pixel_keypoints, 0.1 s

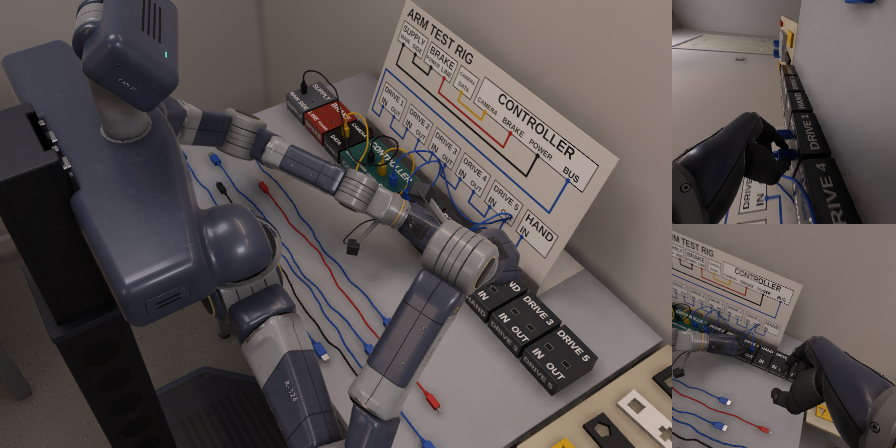R 191 66 1022, -18 41 89, 85 -40 36, 15, tips 15 26 124, 15 68 125, 7 43 74, -10 41 66, -22 39 60. L 237 51 1374, 71 22 67, -52 -48 71, 0, tips 11 -40 122, 15 -63 126, 7 -45 63, -10 -43 56, -22 -42 51. Base. Camera 1117, 0 -67 -74

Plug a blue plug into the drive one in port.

R661516501619573500637558500t500500500i500500500m500500500r500500500l500500500 L581521507614535508620542508t509470484i508538480m500501501r500500500l500500500 B500500500
